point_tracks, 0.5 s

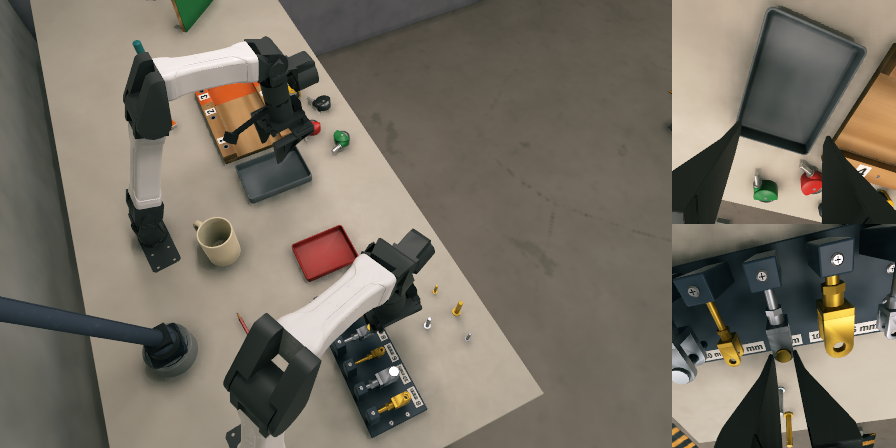R 69 199 911, 13 49 86, -42 -76 49, 18. L -156 -179 1116, 6 52 85, -55 -70 46, 75. Camera 1779, -4 -52 -85
0: (365.5, 303.8, 0.807)
1: (374.6, 332.9, 0.902)
2: (365.8, 316.1, 0.920)
10: (260.0, 112.3, 1.014)
11: (260.5, 136.3, 1.138)
12: (279.8, 160.9, 1.094)

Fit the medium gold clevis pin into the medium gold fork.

0: (365.4, 303.7, 0.807)
1: (373.8, 331.3, 0.903)
2: (366.5, 317.3, 0.918)
10: (260.0, 112.3, 1.014)
11: (260.6, 136.3, 1.138)
12: (279.8, 160.9, 1.094)
